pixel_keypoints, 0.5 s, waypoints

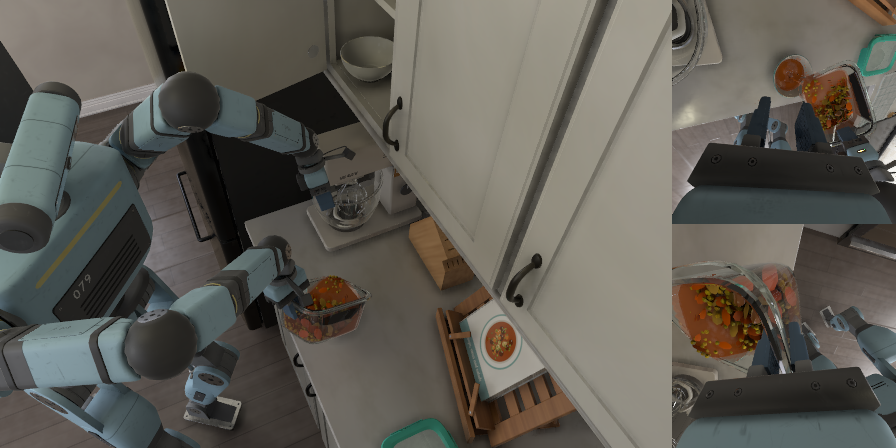R -100 202 1220, 22 81 55, -69 53 -50, 16. L -26 -61 1337, 32 79 52, 15 50 -85, 33. Camera 1313, -3 -65 -76

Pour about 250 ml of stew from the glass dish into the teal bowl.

R442565495460617492454625498 L472404499489470499487456499
